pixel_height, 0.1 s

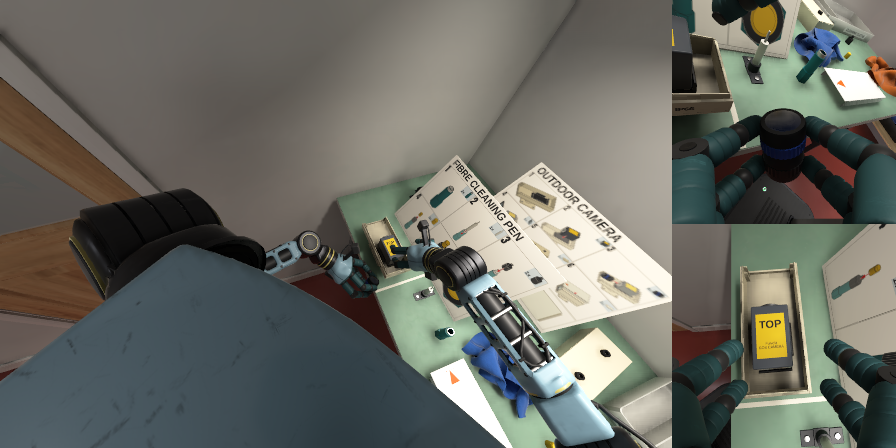R 206 591 269, -13 83 54, 97 0 24, 62, tips 19 -39 131, 19 39 131, -19 39 131, -19 -39 131. L 95 650 187, 80 50 -34, -9 -46 -88, 27, tips 19 21 130, 19 -22 131, -19 -22 131, -19 21 130. Base. Head 39 59. Camera 750, 0 85 52, 100 0 0

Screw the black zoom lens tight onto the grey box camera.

R399248149502491501501t500500500i500501500m500500500r500500500 L356263110481496537485t500480492i500532485m500531485r500470486
